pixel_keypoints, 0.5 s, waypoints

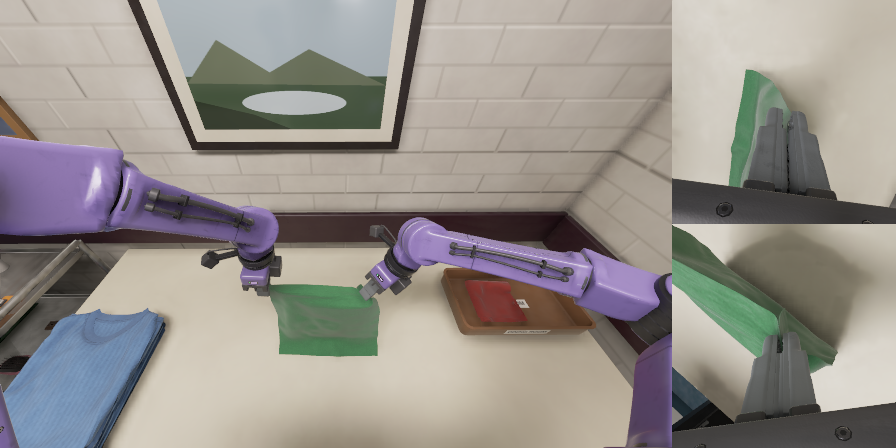R 77 166 584, -42 65 64, 69 -23 69, 3. L -172 155 572, -11 71 70, -2 -71 71, 6. Base. Head 0 43. Camera 759, 0 -73 -68

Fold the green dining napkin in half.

R551547635523583623530576627 L431540643437572625435582638 B500500500 E500500
